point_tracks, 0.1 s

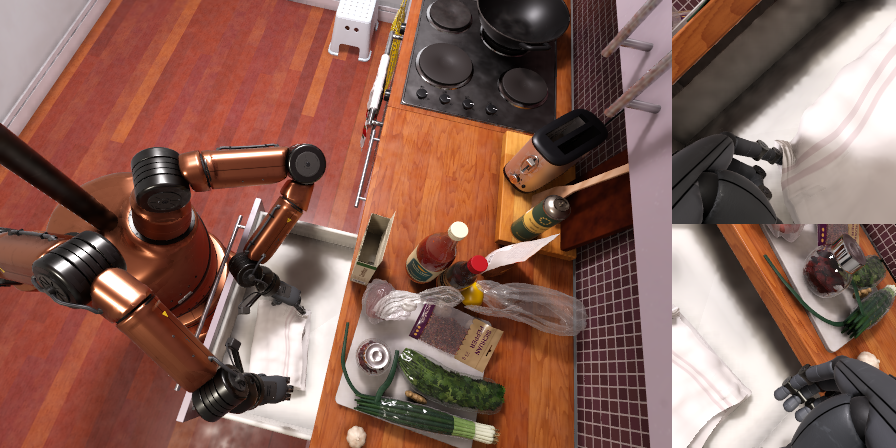R -152 355 829, -31 34 89, 95 16 27, 45, tips 13 11 105, 18 68 105, 4 68 105, -11 68 102. L -135 241 1071, -7 53 85, -98 -17 3, 55, tips 9 7 104, 18 -84 106, 5 -37 58, -9 -35 52. Camera 1833, 6 -37 -93
0: (276.0, 384.4, 0.723)
1: (252.5, 381.0, 0.821)
2: (281.4, 382.4, 0.838)
3: (0.013, 0.011, 0.105)
4: (0.018, 0.068, 0.105)
5: (0.004, 0.068, 0.105)
6: (-0.011, 0.068, 0.102)
10: (286.3, 291.1, 0.969)
11: (275.5, 304.1, 1.072)
12: (300.9, 308.8, 1.069)
13: (0.009, 0.007, 0.104)
14: (0.018, -0.084, 0.106)
15: (0.005, -0.037, 0.058)
16: (-0.009, -0.035, 0.052)

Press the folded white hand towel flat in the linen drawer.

0: (276.0, 384.4, 0.723)
1: (252.5, 381.1, 0.821)
2: (281.4, 382.5, 0.838)
4: (0.018, 0.068, 0.106)
10: (288.2, 290.9, 0.963)
11: (275.0, 303.6, 1.064)
12: (300.8, 308.6, 1.065)
13: (0.008, 0.006, 0.104)
14: (0.018, -0.086, 0.106)
16: (-0.009, -0.034, 0.051)
